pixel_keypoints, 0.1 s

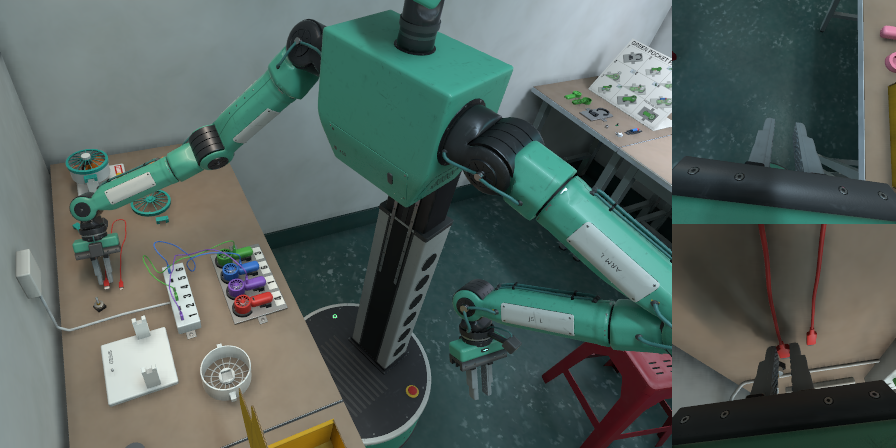R -646 154 1342, 11 96 25, 92 -19 33, 14. L 308 356 1025, 12 97 22, -93 19 -32, 22. Base. Camera 1126, 9 -72 -69

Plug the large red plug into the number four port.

R257504476266565487274562485 L639670500634751500650742500 B500500500
